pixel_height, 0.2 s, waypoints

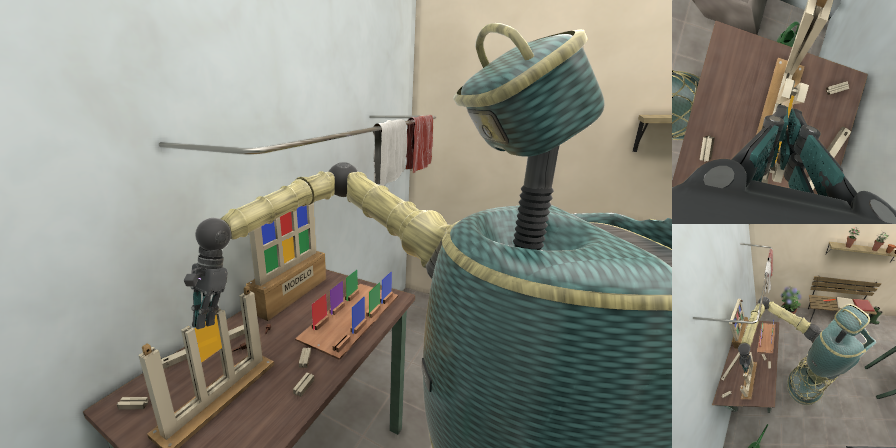R -369 545 796, -18 96 -24, -83 -2 56, 4. Base. Camera 801, -1 34 94, 100 3 0

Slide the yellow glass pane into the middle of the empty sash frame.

R204339199531502507496 B500500500
